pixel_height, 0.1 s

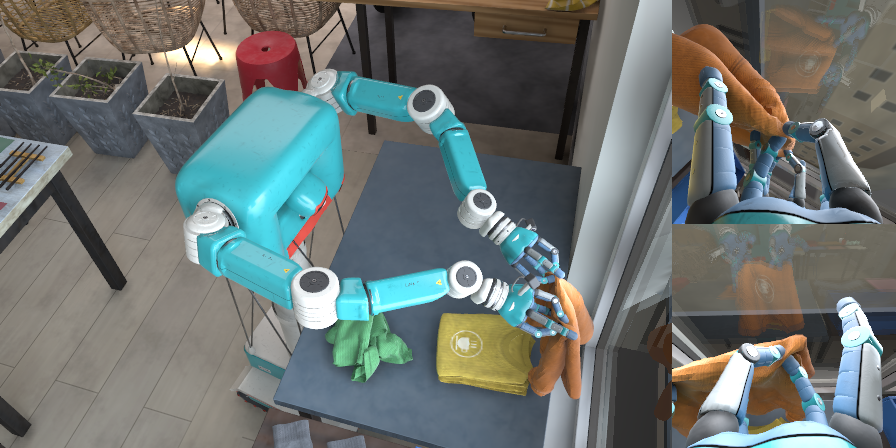R 318 1102 684, 88 35 -32, -47 67 -57, 0, tips 0 -7 121, 75 0 122, 0 5 118, -76 0 122. L 332 1105 802, 68 36 -65, 73 -43 53, 0, tips 0 7 120, 83 0 119, 0 -5 119, -75 0 122. Base. Camera 1369, -9 74 67, 99 12 0

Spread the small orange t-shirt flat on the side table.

R561323267500500499500t500526478i501500500m500470471r500500500 L554275264499499499500t500477481i502500499m500531470r500500500 B500500500
